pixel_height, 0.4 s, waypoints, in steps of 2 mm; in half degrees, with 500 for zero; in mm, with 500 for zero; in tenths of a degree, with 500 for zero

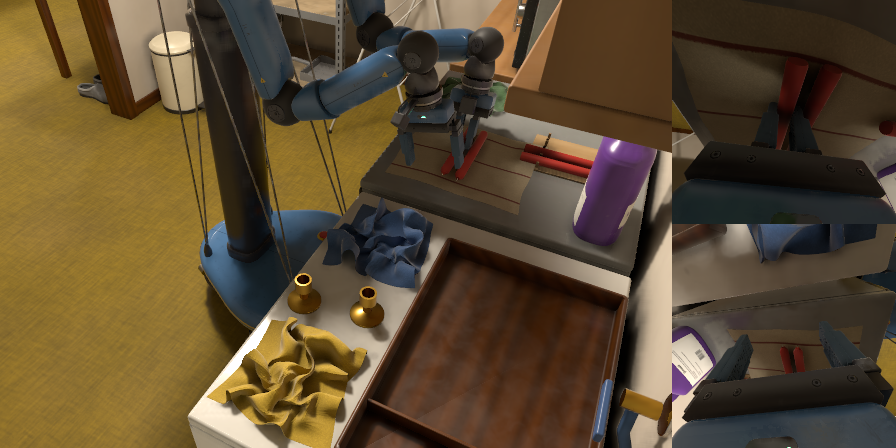R 201 664 934, 23 97 -12, -86 26 45, 94. L 301 741 1114, -12 97 -23, 89 0 -46, 20. Base. Camera 1610, 0 67 74, 100 0 0

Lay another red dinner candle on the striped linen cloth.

R433158473 L461142433500500500515 B500500500
